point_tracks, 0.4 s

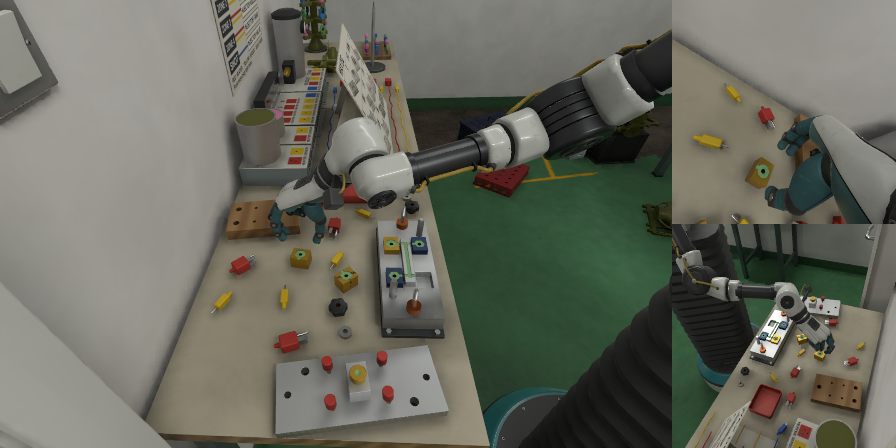R -69 21 689, 0 74 68, -98 -15 16, 49, tips 15 15 124, 24 79 125, 6 79 125, -10 40 66, -22 39 60. Base. Camera 550, -4 -74 -67
0: (294.2, 183.1, 0.608)
1: (316.4, 236.9, 0.683)
2: (281.7, 231.3, 0.694)
3: (0.015, 0.015, 0.124)
4: (0.024, 0.079, 0.125)
5: (0.006, 0.079, 0.125)
6: (-0.010, 0.040, 0.066)
7: (-0.022, 0.039, 0.060)
base: (0.000, 0.000, 0.000)

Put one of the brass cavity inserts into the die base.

0: (291.4, 185.3, 0.609)
1: (314.1, 238.7, 0.684)
2: (279.5, 233.2, 0.696)
7: (-0.021, 0.039, 0.059)
base: (0.001, 0.000, 0.000)
